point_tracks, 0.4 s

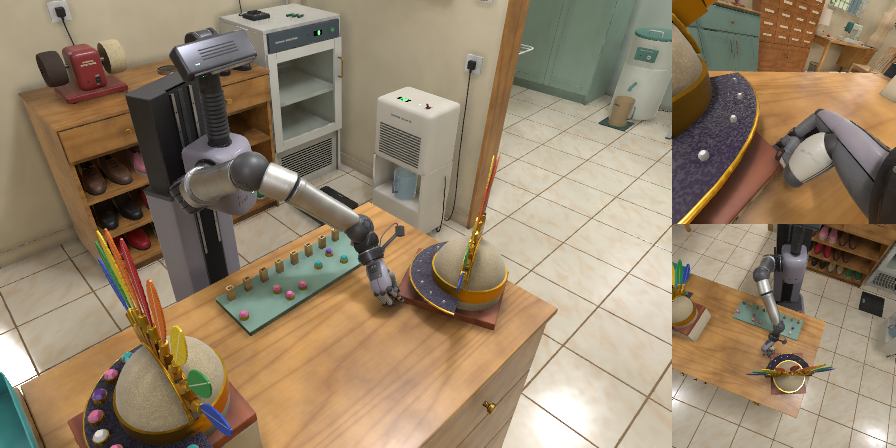R 156 186 1153, 58 70 42, -13 59 -80, 0, tips 17 37 68, 15 37 103, 5 37 63, -9 34 56. Base. Camera 839, -1 -81 -58
0: (372.6, 267.0, 1.102)
1: (399.5, 296.8, 1.161)
2: (399.3, 302.7, 1.145)
3: (0.017, 0.037, 0.068)
4: (0.015, 0.037, 0.103)
5: (0.005, 0.037, 0.063)
6: (-0.009, 0.034, 0.056)
base: (0.000, 0.000, 0.000)

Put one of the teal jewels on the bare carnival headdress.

0: (360.9, 264.2, 1.069)
1: (389.4, 294.6, 1.128)
2: (389.1, 300.7, 1.112)
3: (0.018, 0.037, 0.068)
4: (0.019, 0.023, 0.096)
6: (-0.009, 0.033, 0.056)
